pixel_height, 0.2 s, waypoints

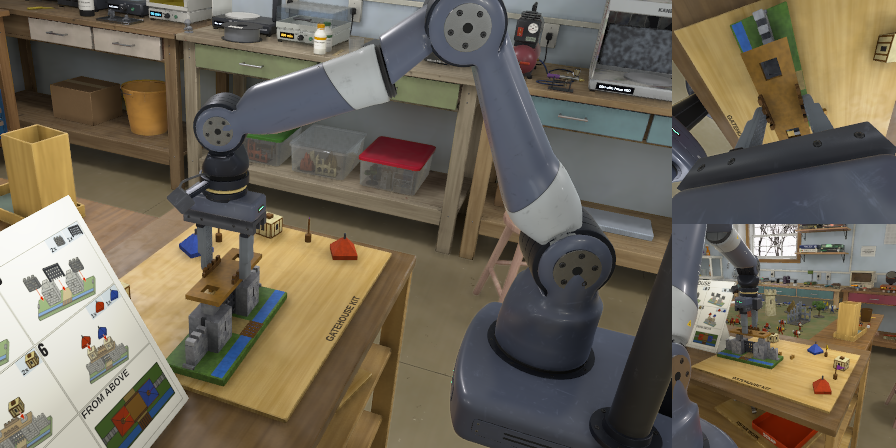R -132 494 822, 1 100 0, -95 1 31, 52. Base. Camera 622, 3 45 89, 100 -7 0

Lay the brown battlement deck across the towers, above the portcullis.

R224268122500500501494 B500500500
